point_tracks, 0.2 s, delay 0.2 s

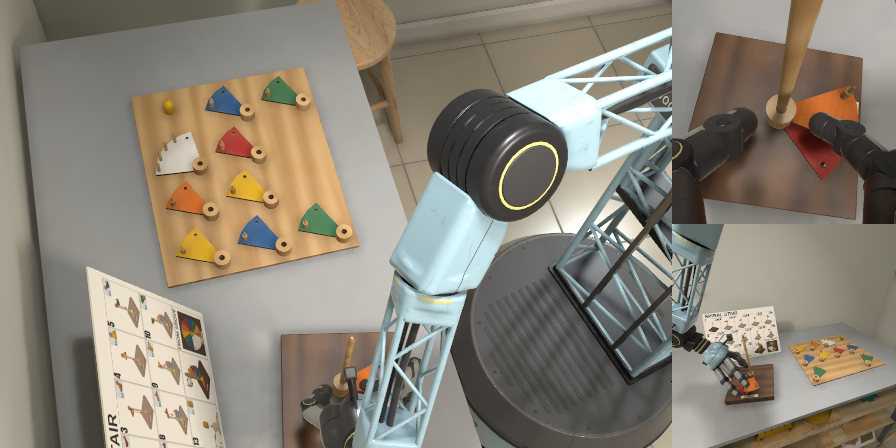R 18 268 1374, -12 -23 97, 99 -13 9, 43, tips 0 -34 176, 30 112 168, 0 31 178, -30 105 171. Camera 1433, 6 -47 -88
0: (357.0, 424.5, 1.259)
1: (327.0, 393.0, 1.372)
2: (365.5, 387.3, 1.377)
3: (0.000, -0.034, 0.176)
4: (0.030, 0.112, 0.168)
5: (0.000, 0.031, 0.178)
6: (-0.030, 0.105, 0.171)

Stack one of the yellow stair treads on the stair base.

0: (395.0, 416.9, 1.223)
1: (345.1, 396.2, 1.327)
2: (386.0, 376.3, 1.343)
3: (0.000, -0.038, 0.176)
4: (0.030, 0.124, 0.158)
5: (0.000, 0.036, 0.178)
6: (-0.030, 0.124, 0.157)
